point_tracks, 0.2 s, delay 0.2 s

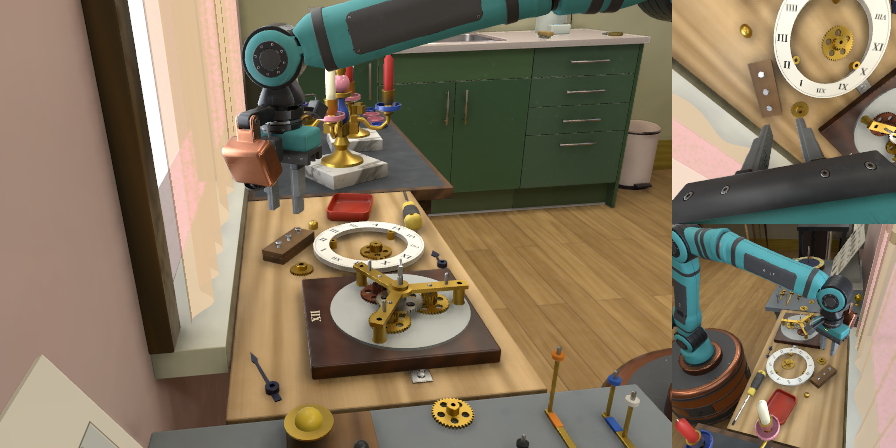R -79 -33 874, 2 92 39, 90 15 -41, 33. Camera 417, -3 -92 -39
0: (280.1, 126.6, 0.827)
1: (270.4, 199.8, 0.885)
2: (299.8, 204.3, 0.863)

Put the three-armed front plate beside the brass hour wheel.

0: (325.2, 128.1, 0.747)
1: (320.1, 204.9, 0.817)
2: (336.2, 217.2, 0.773)
